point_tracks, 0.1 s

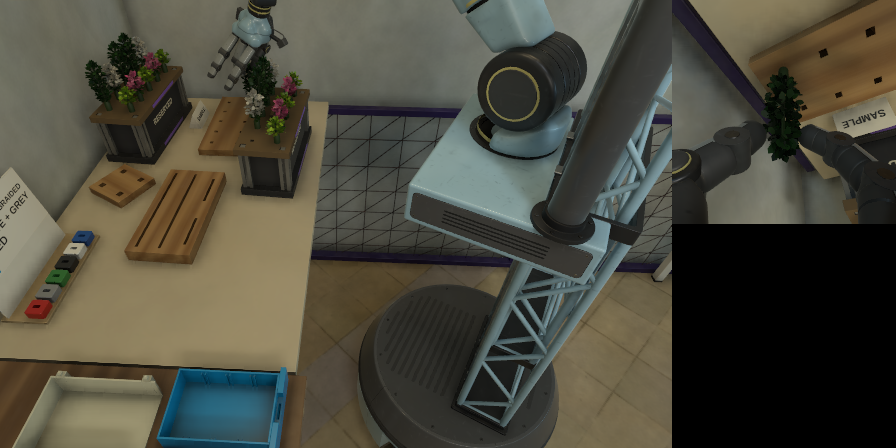R -259 -460 1299, -31 56 77, -53 57 -63, 27, tips 0 -27 175, 30 117 163, 0 23 177, -30 118 163. Base. Camera 1521, 0 -71 -70
0: (253.9, 29.8, 1.207)
1: (252.1, 63.7, 1.313)
2: (241.6, 69.2, 1.284)
3: (0.000, -0.027, 0.175)
4: (0.030, 0.117, 0.163)
5: (0.000, 0.023, 0.177)
6: (-0.030, 0.118, 0.163)
base: (0.000, 0.000, 0.000)

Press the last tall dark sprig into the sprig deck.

0: (253.3, 25.0, 1.198)
1: (249.5, 60.5, 1.299)
2: (243.0, 63.9, 1.280)
3: (0.000, -0.010, 0.169)
4: (0.030, 0.109, 0.169)
5: (0.000, -0.001, 0.167)
6: (-0.030, 0.110, 0.169)
